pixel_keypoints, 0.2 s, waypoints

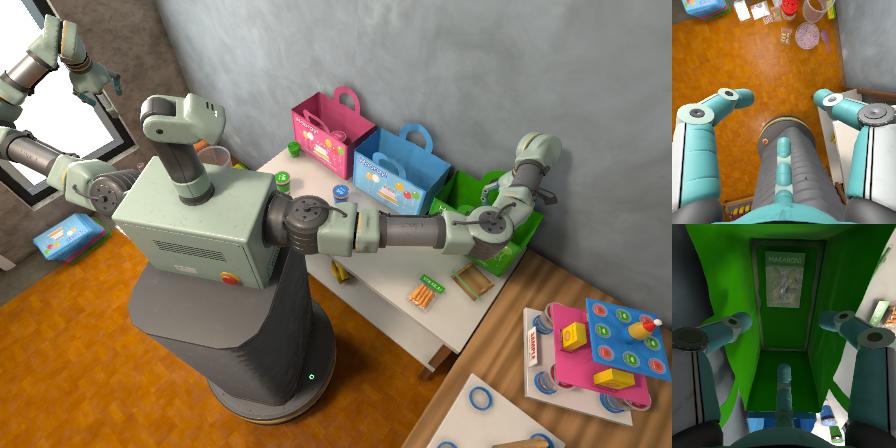R 483 -41 1047, 1 56 83, -94 30 -19, 78, tips 0 -46 147, 42 24 147, -41 24 146. L -665 -355 1050, -13 31 94, 45 -83 34, 71, tips 0 44 146, 38 -22 147, -38 -22 146. Base. Camera 1033, 0 -57 -82

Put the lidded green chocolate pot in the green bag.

R685410436678444447656465438t500502500i496497500m504497500 L252274500284300501262336499t500500500i500500500m500500500 B500500500
